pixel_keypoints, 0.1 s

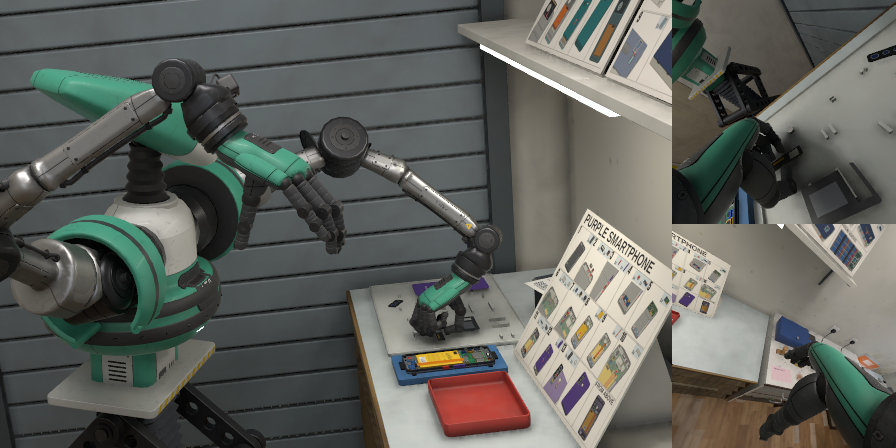R -56 18 1252, 9 96 27, 97 -1 -26, 96, tips 15 -12 123, 21 106 124, 4 106 125, -13 107 122, -28 104 102. L 202 222 2090, 10 96 27, 99 -11 3, 9, tips 17 -29 107, 18 -64 108, 6 -43 74, -10 -40 66, -21 -39 59. Base. Camera 1650, -9 -96 -27

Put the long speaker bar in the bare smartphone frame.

R441372500 L597581500608667500595669500t500497500i500503500m500500500r500500500l500500499
